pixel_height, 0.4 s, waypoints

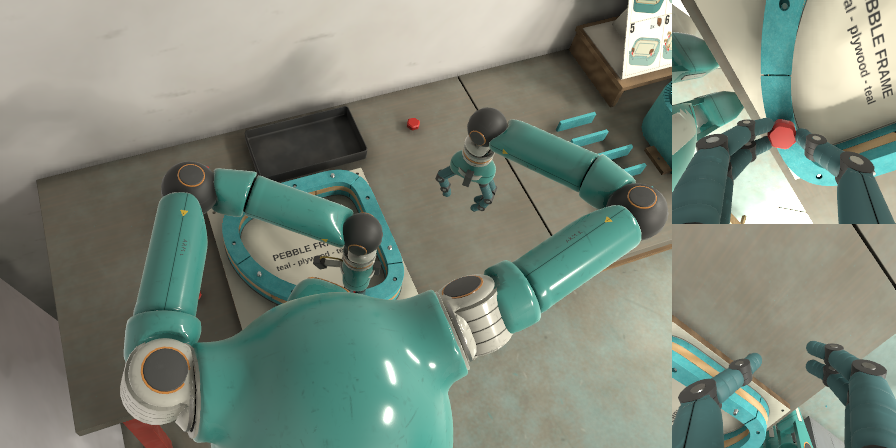R 317 1186 783, 1 100 0, 92 0 -39, 48, tips 0 -33 145, 12 32 147, -12 32 146. L 86 1226 572, 1 100 -1, 14 0 99, 22, tips 0 20 145, 12 -19 146, -12 -19 147. Base. Camera 1325, 3 86 51, 100 -4 0

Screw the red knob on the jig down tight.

R461196138499501501501t500500500i500500500m500500500 L354292100502607500486t500479491i500515495m500517494 B500500500
